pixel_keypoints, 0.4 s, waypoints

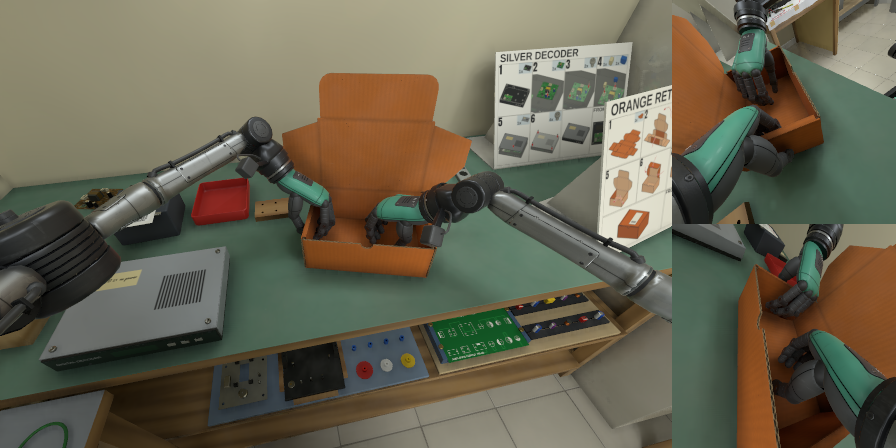R 99 39 593, -9 67 74, -80 -49 35, 28, tips 15 25 124, 21 69 125, 4 68 125, -12 69 121, -28 71 109. L -50 24 597, 0 88 47, -100 -2 4, 5, tips 16 -36 122, 20 -55 124, 4 -57 123, -12 -59 120, -28 -59 109. Base. Head 7 34. Camera 456, -2 -73 -68

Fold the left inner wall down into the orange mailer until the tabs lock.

R561468511558541507536520510t502497501i500500500m500499500r500499500l500500500 L464445528471524521480523518t501490498i500504499m500500501r499499501l500501499 B500500500 E500500
